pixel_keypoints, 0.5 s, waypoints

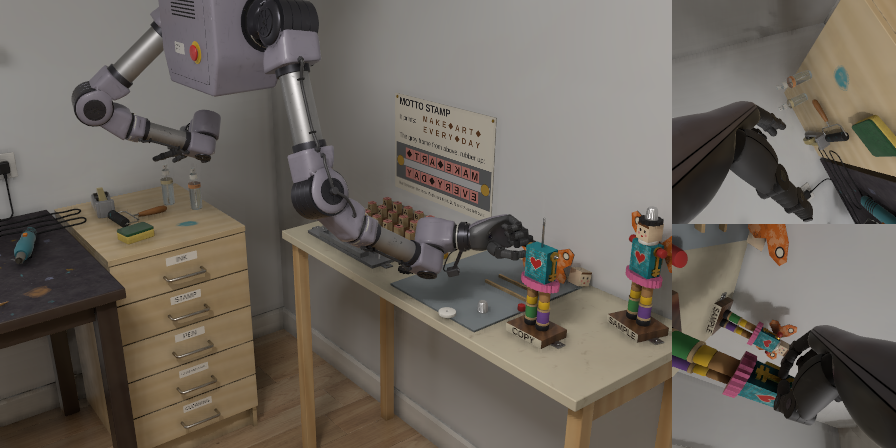R 411 61 1617, 57 32 -76, 81 -38 45, 0, tips 15 36 108, 21 52 110, 5 45 63, -12 43 56, -28 40 51. L -495 -194 2239, -89 38 26, -23 13 -97, 96, tips 15 12 123, 26 -105 124, 5 -106 125, -16 -106 122, -40 -102 103. Base. Camera 1643, -3 -93 -37

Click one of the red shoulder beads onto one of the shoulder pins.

R650512504684547503695536507t500487501i502516500m500499509r500497509l500498506 L365374500 B500500500
